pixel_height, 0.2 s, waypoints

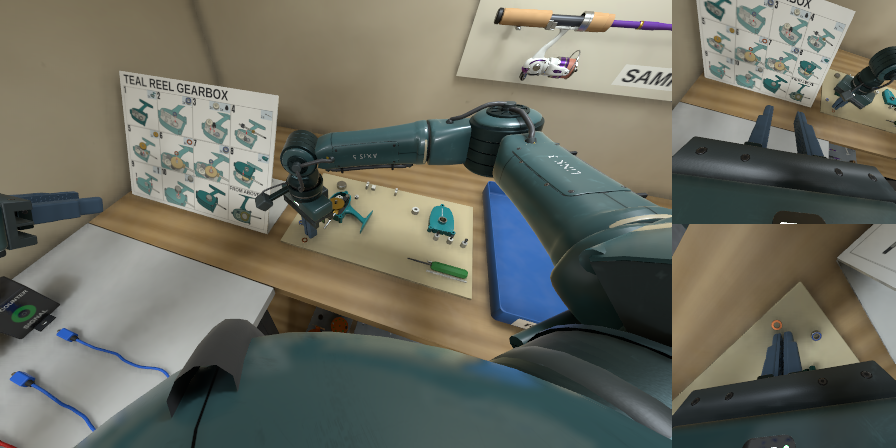R -59 455 379, 0 100 1, -66 0 75, 3. L -340 233 242, 22 57 79, 96 0 -27, 30. Base. Head -20 49. Camera 475, 0 75 66, 100 0 0

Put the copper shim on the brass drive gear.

R310231019500518500506 B500500500
